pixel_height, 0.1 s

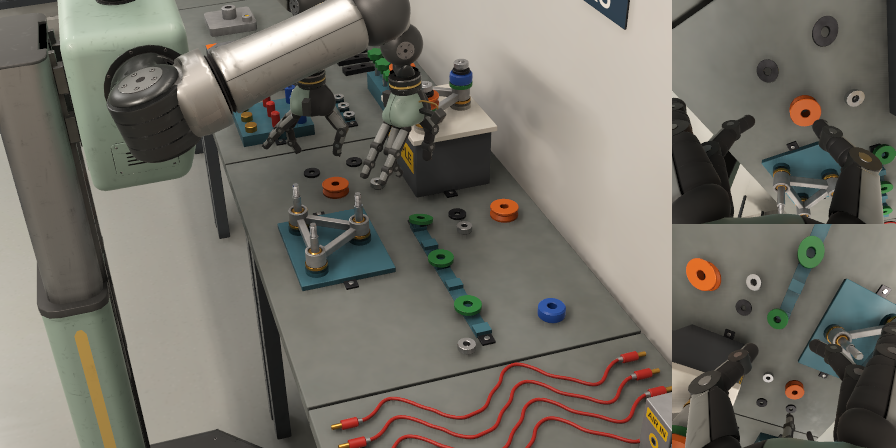R 93 914 1561, 7 100 -6, -73 1 -68, 60, tips 0 -40 145, 23 102 129, 0 37 147, -23 103 129. L -97 972 1736, 0 100 0, 97 0 -24, 68, tips 0 43 145, 23 -102 129, 0 -42 147, -23 -102 129. Base. Camera 1067, -3 56 83, 100 6 0

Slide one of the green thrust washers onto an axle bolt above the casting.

R415167136498518500501t500499500i500500500m500501500r500500500 L316146096500500500501t500500500i500500499m500500500r500500499 B500500500
